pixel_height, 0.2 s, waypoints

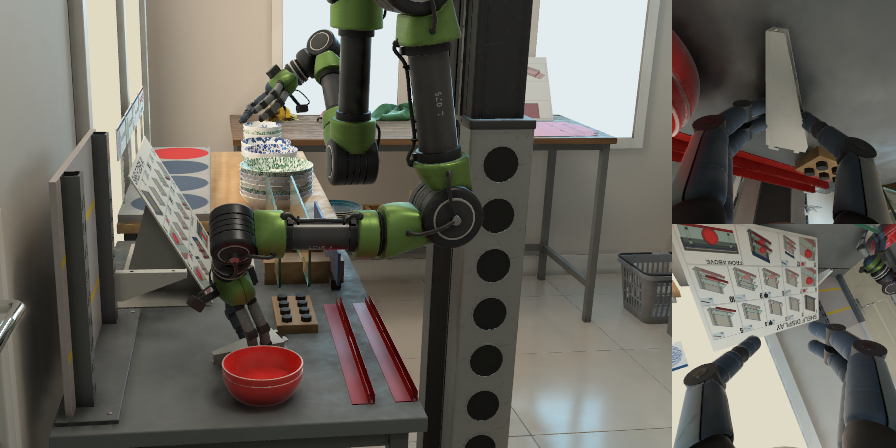R -183 305 1949, -55 53 -65, 59 -31 -75, 52, tips 0 -35 145, 12 34 147, -12 34 147. L -133 606 1363, 25 96 9, -50 5 86, 31, tips 0 24 144, 12 -23 146, -12 -24 147. Base. Camera 591, 1 28 96, 100 -2 0

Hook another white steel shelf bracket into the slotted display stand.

R252114286500500500501t500500500i500500500m500500500 L247330010499505506486t500482493i500517494m500520493 B500500500
